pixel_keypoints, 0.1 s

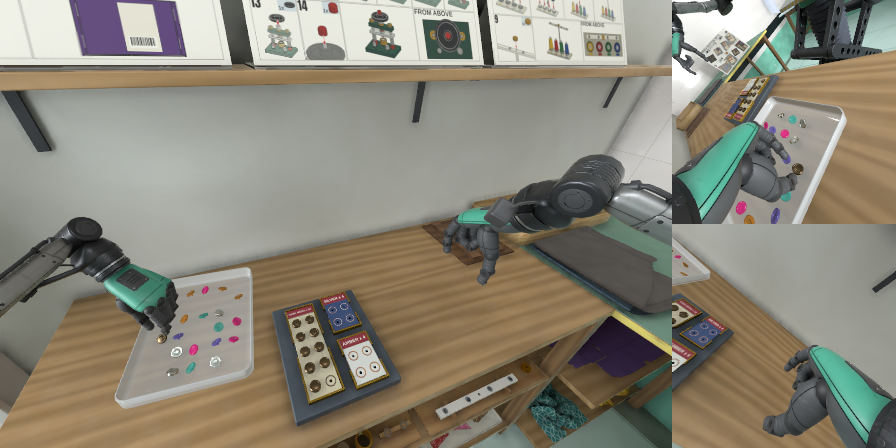R 237 69 488, 0 84 54, -36 -51 78, 49, tips 15 3 125, 15 91 125, 6 43 74, -10 40 66, -22 39 60. L -366 211 539, -1 84 54, -96 -16 23, 12, tips 15 -28 124, 15 -67 125, 6 -43 74, -10 -40 66, -21 -39 60. Base. Head -6 26. Camera 521, 1 -84 -54

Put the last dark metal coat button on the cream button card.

R646469500642574495612537504t500500500i500500500m500500499r500500499l500500500 L298595504316654502327659505t500500500i500500500m500500501r500500500l500500500 B500500500
